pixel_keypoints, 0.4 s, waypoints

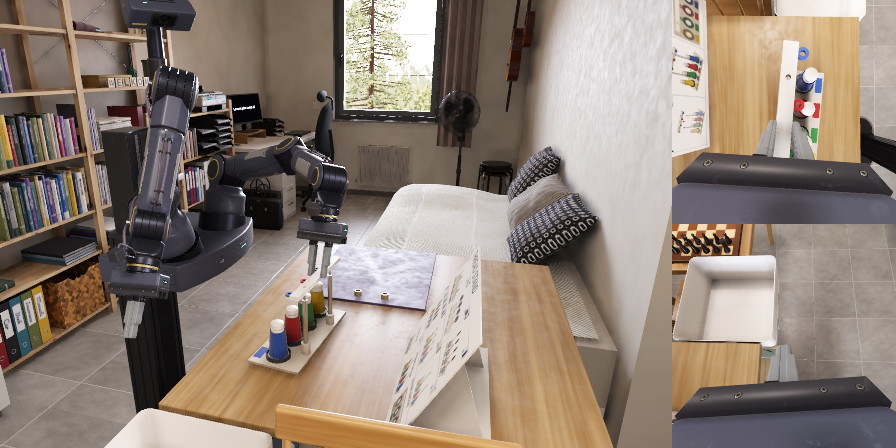R -420 220 971, -9 97 -24, -98 -5 16, 0. L -44 114 1130, -13 99 -1, -93 -12 35, 21. Base. Camera 1465, 0 -95 -31

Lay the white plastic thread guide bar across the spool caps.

R306572500300660499290659500 L488500502476573501487576504 B500500500
